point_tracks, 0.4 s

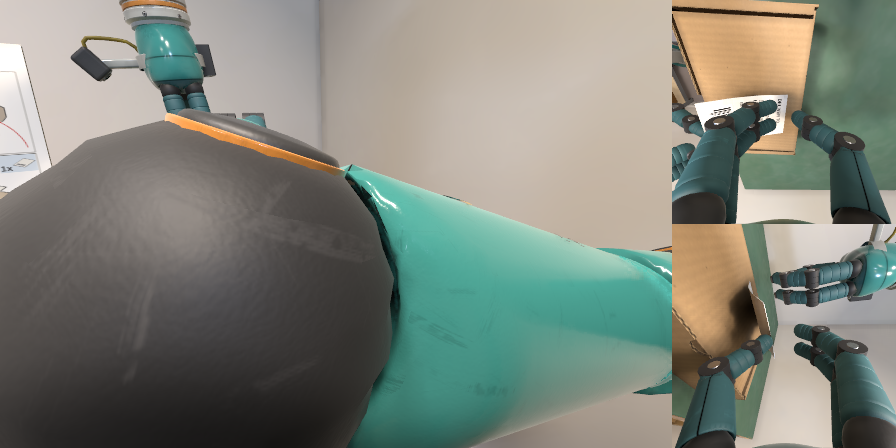R -91 -52 272, -29 -29 91, -3 -95 -31, 23, tips 0 -22 145, 12 19 147, -12 19 146. L -173 -77 343, 8 88 46, -51 -36 78, 16, tips 0 17 145, 12 -16 147, -12 -16 146. Base. Head -20 25. Camera 1060, 0 -91 -42
0: (243.9, 195.0, 0.162)
1: (250.5, 193.4, 0.278)
2: (244.7, 151.5, 0.265)
3: (0.000, -0.022, 0.145)
4: (0.012, 0.019, 0.147)
5: (-0.012, 0.019, 0.146)
10: (170.0, 57.5, 0.287)
11: (202.0, 162.4, 0.356)
12: (205.1, 167.5, 0.329)
13: (0.000, 0.017, 0.145)
14: (0.012, -0.016, 0.147)
15: (-0.012, -0.016, 0.146)
base: (0.000, 0.000, 0.000)
head: (-0.344, 0.437)

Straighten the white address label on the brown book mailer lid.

0: (243.1, 198.4, 0.168)
1: (250.6, 195.9, 0.285)
2: (244.9, 154.0, 0.271)
3: (0.000, -0.023, 0.146)
10: (170.2, 57.3, 0.287)
11: (202.2, 162.3, 0.356)
12: (205.3, 167.3, 0.328)
13: (0.000, 0.017, 0.146)
14: (0.012, -0.016, 0.146)
